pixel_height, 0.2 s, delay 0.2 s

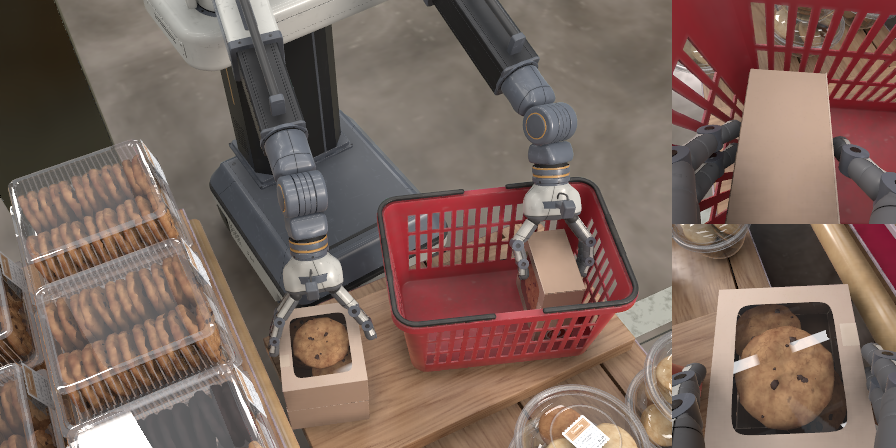R -97 1079 656, 5 85 -52, -99 -1 -12, 126, tips 0 -80 143, 12 76 145, -12 78 144. L 294 1085 782, 3 79 -61, -100 -3 -8, 78, tips 0 50 145, 12 -45 147, -12 -45 147. Camera 1256, -5 77 64, 100 7 0

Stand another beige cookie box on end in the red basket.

R319340175500500500491t500504502i500492503m500490504 L552267170500500500498t500497500i500499500m500499500
